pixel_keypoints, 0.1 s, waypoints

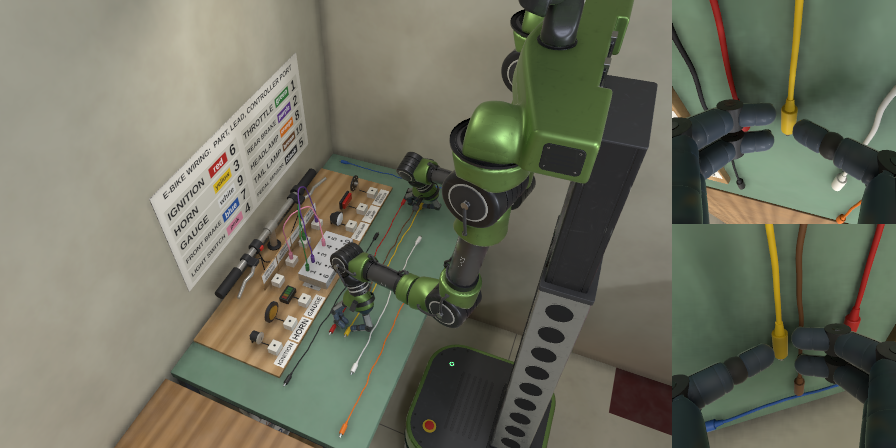R 298 -65 1965, -3 39 92, -90 -40 15, 13, tips 0 -16 129, 12 14 131, -12 15 130. L 35 305 1634, -26 79 56, 85 45 -25, 12, tips 0 15 130, 12 -14 131, -12 -14 131. Base. Camera 1390, -7 -69 -72

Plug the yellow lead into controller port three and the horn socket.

R587453505587479505578473505t500500500i500501500m500500500 L522614507517662505506653507t500501500i500499499m500500499 B500500500
